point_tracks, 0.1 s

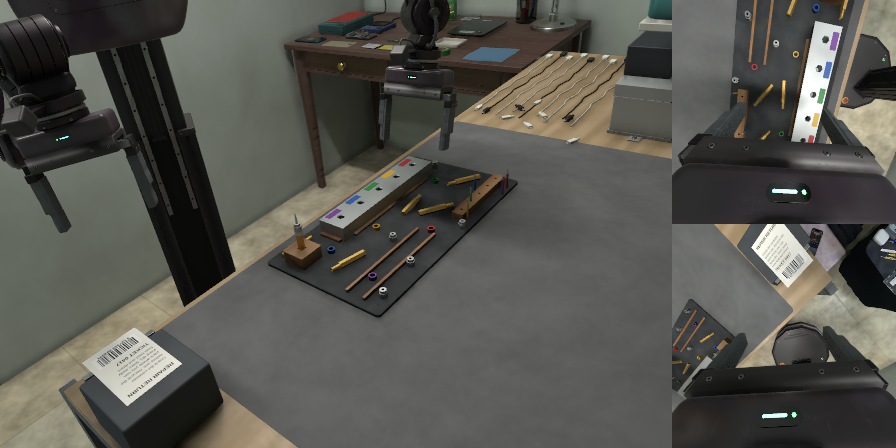R -303 -19 695, 24 88 42, -96 27 -1, 110. L 139 -155 946, -4 94 35, -80 -24 55, 110. Base. Camera 539, -13 -83 -54
0: (63.5, 121.8, 0.645)
1: (152.7, 195.3, 0.695)
2: (57.6, 222.0, 0.694)
10: (418.7, 67.6, 0.905)
11: (381.8, 131.9, 0.982)
12: (445.6, 142.4, 0.910)
base: (0.000, 0.000, 0.000)

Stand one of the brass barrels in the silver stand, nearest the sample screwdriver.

0: (63.6, 121.6, 0.645)
1: (152.8, 195.1, 0.695)
2: (57.7, 221.9, 0.694)
10: (423.1, 79.4, 0.928)
11: (391.1, 143.5, 0.981)
12: (434.7, 151.2, 0.931)
